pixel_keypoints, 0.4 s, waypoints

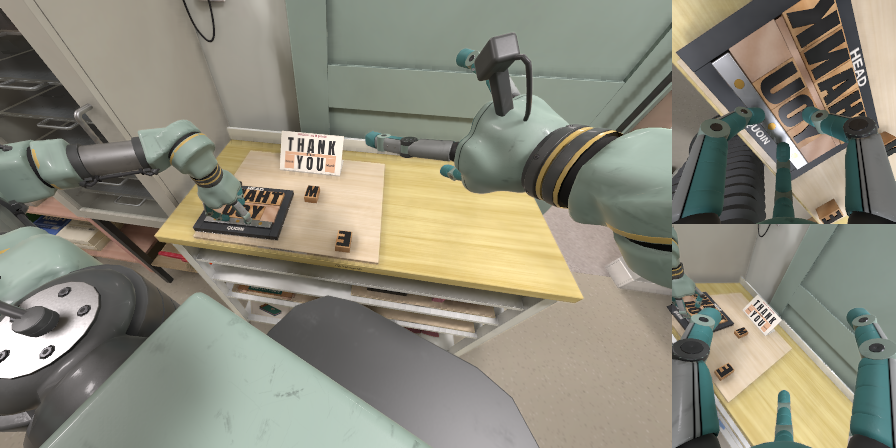R 125 -126 319, -34 -50 79, 93 -28 23, 142, tips 0 -82 147, 71 41 147, -71 41 147. L -266 -33 655, 3 45 89, 13 -89 44, 50, tips 0 32 146, 26 -18 149, -30 -19 149. Base. Camera 545, 0 -64 -77

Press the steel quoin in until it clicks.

R678392501 L378436484404457492395498482t500511500i511497498m493498497 B500500500
